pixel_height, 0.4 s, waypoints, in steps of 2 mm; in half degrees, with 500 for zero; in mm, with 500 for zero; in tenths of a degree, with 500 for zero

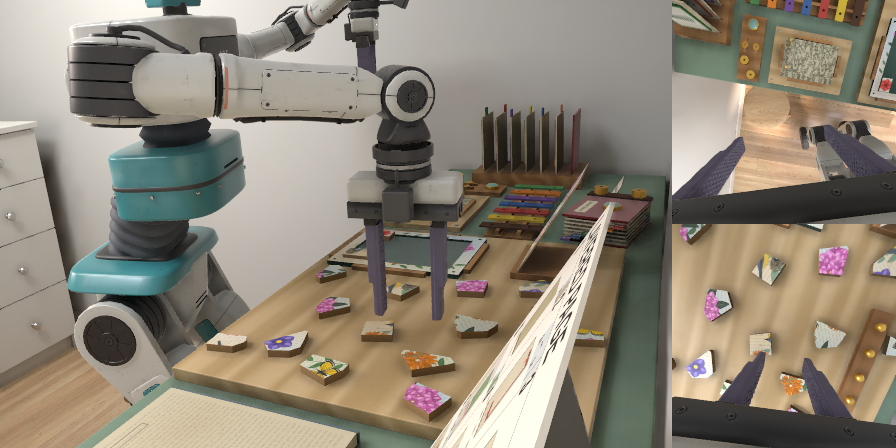R 66 333 714, 0 100 1, 95 0 -32, 60. L 65 149 1451, 0 100 0, -15 0 -99, 128. Base. Camera 1203, -2 30 96, 100 7 0

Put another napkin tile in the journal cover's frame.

R424357433499497500500 L368094527
